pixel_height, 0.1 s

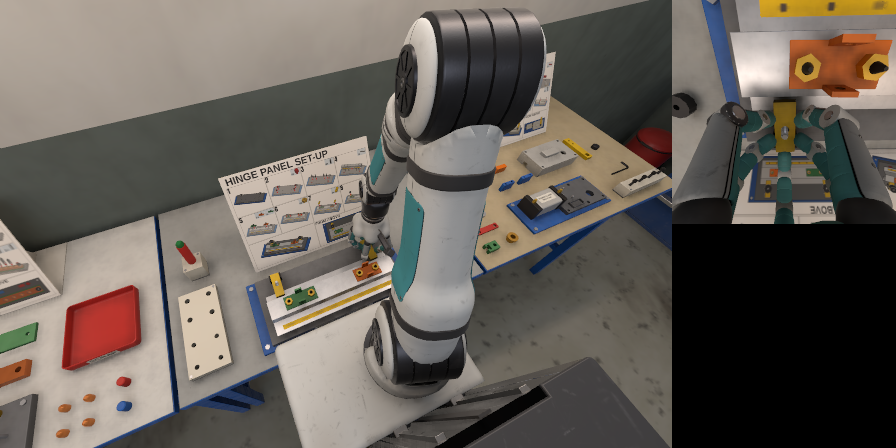R 94 752 443, 0 100 0, -85 0 52, 37, tips 0 -29 145, 29 -7 145, 13 15 146, -17 24 145, -17 -5 145. Base. Head -23 55. Camera 818, 0 82 57, 100 0 0

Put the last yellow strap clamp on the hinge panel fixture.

R367244066500500500501t500499500i500499500m499501500r500501500l499500500 B500500500
